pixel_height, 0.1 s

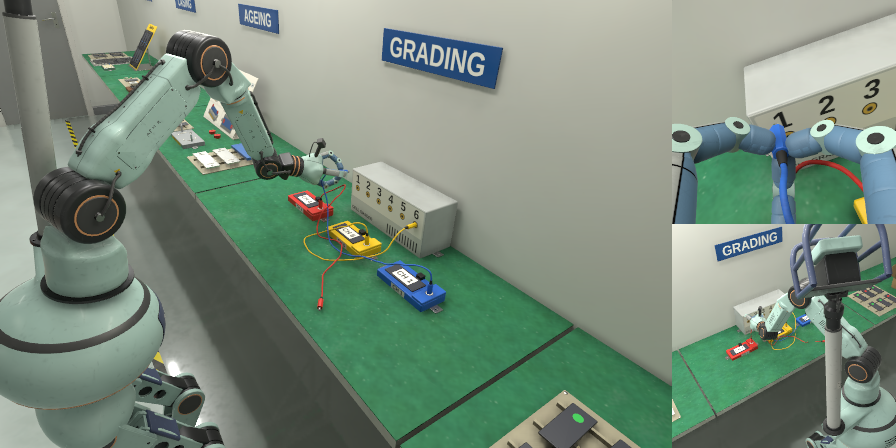R 33 528 1211, 86 29 41, 11 68 -72, 8, tips 0 -16 131, 9 5 131, -9 5 131. Base. Camera 686, 1 50 86, 100 -2 0

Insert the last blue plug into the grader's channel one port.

R346184116508505493492t500504497i491497494m509498495
